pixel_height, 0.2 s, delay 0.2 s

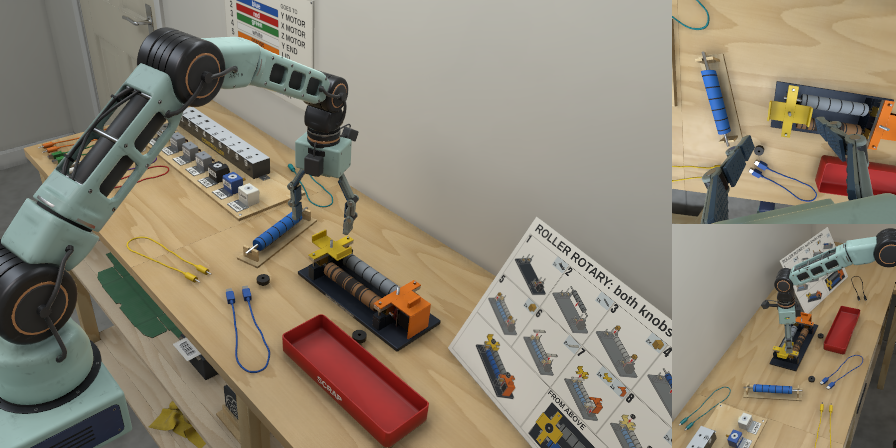R -13 742 1119, -1 100 -1, 90 0 -43, 104. Base. Camera 888, 1 56 83, 100 -2 0

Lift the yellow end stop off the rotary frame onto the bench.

R331224127501547499500 B500500500
